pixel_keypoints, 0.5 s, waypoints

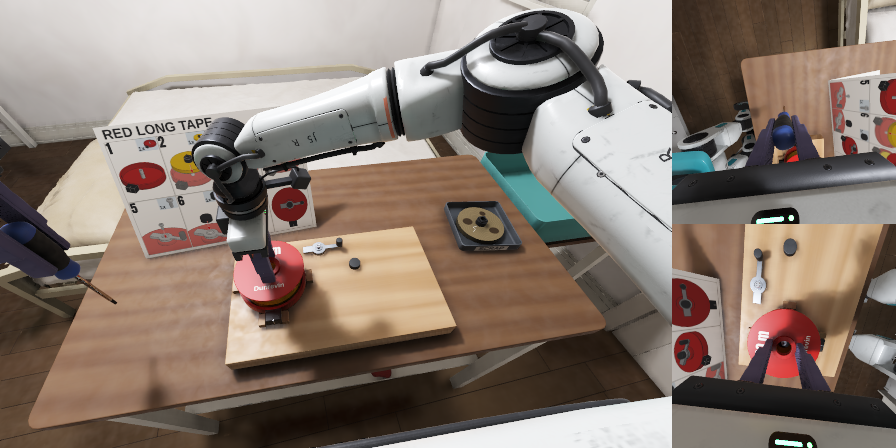R -131 79 528, 0 65 76, 16 75 -64, 43. L -378 42 359, 0 64 76, -19 -75 63, 29. Base. Head -8 50. Camera 1347, 0 -64 -77

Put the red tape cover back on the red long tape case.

R418507519431548510433582523 L126444499220527492204566506 B500500500
